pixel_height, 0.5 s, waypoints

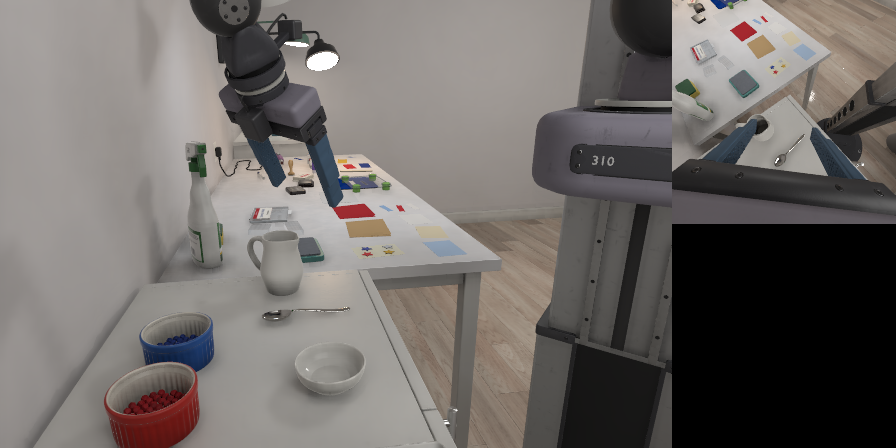R -49 135 640, 22 82 52, 79 16 -59, 100. Camera 338, -1 29 96, 100 2 0

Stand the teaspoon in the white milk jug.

R317233133462547530500
